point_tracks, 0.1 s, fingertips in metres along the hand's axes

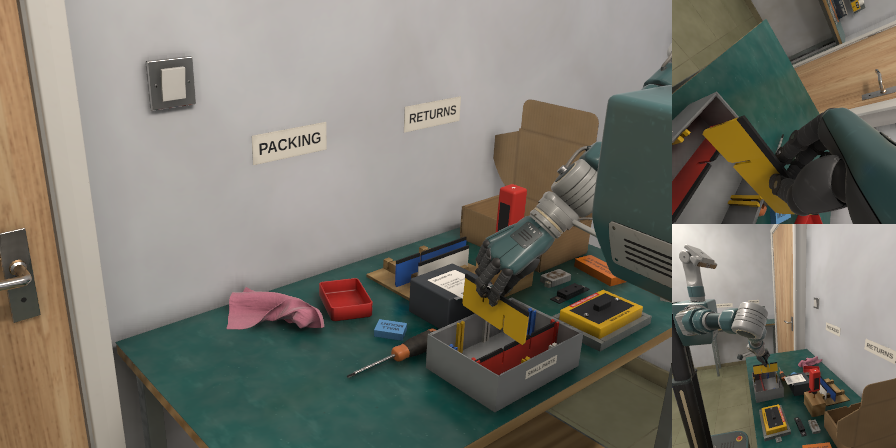R 265 119 1201, -28 75 60, -78 19 -60, 0, tips 16 41 123, 21 55 125, 2 54 123, -10 40 66, -21 39 59. Base. Camera 721, 0 -92 -38
0: (525.9, 241.3, 1.129)
1: (498.4, 293.1, 1.207)
2: (490.6, 296.1, 1.195)
3 thumb: (0.016, 0.041, 0.123)
4 index: (0.021, 0.055, 0.125)
5 middle: (0.002, 0.054, 0.123)
6 ring: (-0.010, 0.040, 0.066)
7 little: (-0.021, 0.039, 0.059)
base: (0.000, 0.000, 0.000)

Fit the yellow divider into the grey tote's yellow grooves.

0: (527.0, 246.2, 1.127)
1: (499.3, 297.9, 1.205)
2: (491.7, 301.1, 1.193)
3 thumb: (0.016, 0.053, 0.118)
4 index: (0.021, 0.049, 0.123)
5 middle: (0.003, 0.050, 0.121)
